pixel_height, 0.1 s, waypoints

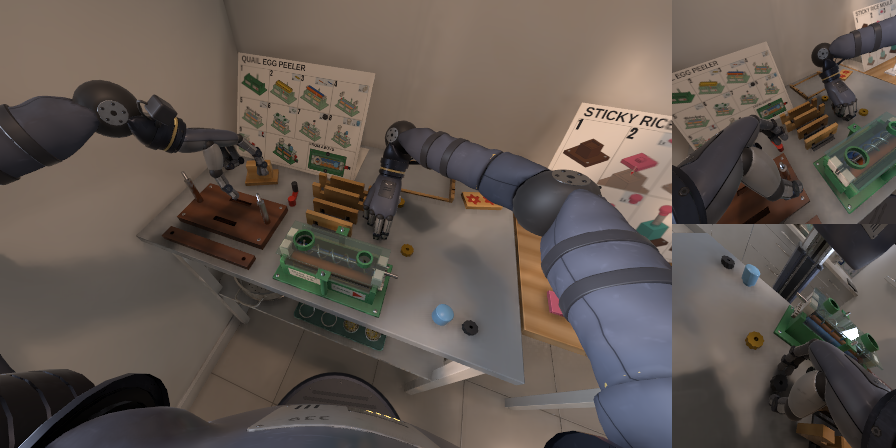R 124 521 392, 0 100 0, -36 0 -93, 38, tips 15 20 124, 23 73 125, 6 73 125, -10 40 66, -21 39 60. L -179 349 381, 37 91 -21, -51 0 -86, 64, tips 15 -7 124, 24 -86 125, 7 -86 126, -10 -40 66, -22 -39 59. Base. Head 6 52. Camera 542, 0 79 61, 100 0 0

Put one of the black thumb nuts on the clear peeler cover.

R382227017500500500486t500506500i500491500m500492500l500500500 L247180193500500500501t499500500i500500500m500500500r500499499l500500500 B500500500 E503500
